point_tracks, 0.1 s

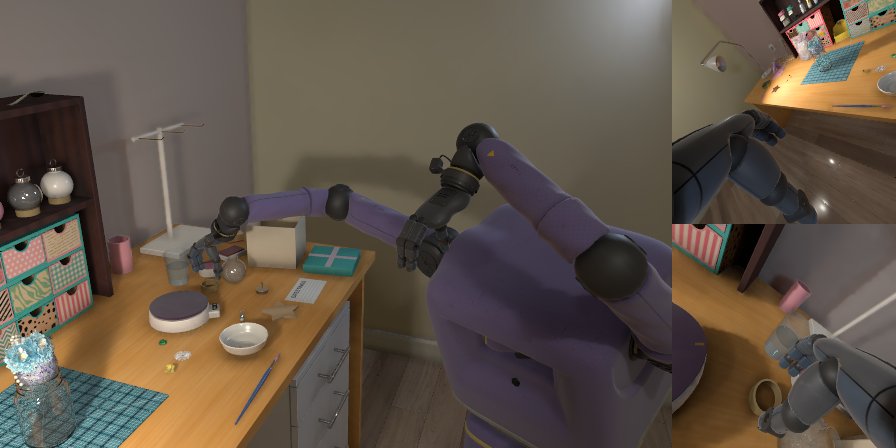R -330 119 1452, 1 94 35, -80 -21 57, 58, tips 17 4 106, 26 78 107, 7 78 107. L 154 50 955, 0 93 36, 74 -24 63, 83, tips 17 11 104, 26 -92 107, 7 -92 107. Camera 682, 0 -93 -36
0: (202.9, 225.6, 1.410)
1: (217.4, 272.9, 1.430)
2: (197.1, 265.2, 1.475)
3: (0.017, 0.004, 0.106)
4: (0.026, 0.078, 0.107)
5: (0.007, 0.078, 0.107)
10: (430.0, 184.4, 0.912)
11: (444.2, 244.2, 0.988)
12: (405.8, 260.7, 0.923)
13: (0.017, 0.011, 0.104)
14: (0.026, -0.092, 0.107)
15: (0.007, -0.092, 0.107)

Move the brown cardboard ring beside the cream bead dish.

0: (203.2, 233.5, 1.419)
1: (216.8, 280.2, 1.441)
2: (198.1, 272.9, 1.482)
3: (0.017, 0.005, 0.106)
4: (0.026, 0.076, 0.107)
5: (0.007, 0.076, 0.107)
10: (430.1, 184.5, 0.912)
11: (444.2, 244.4, 0.988)
12: (405.8, 260.8, 0.923)
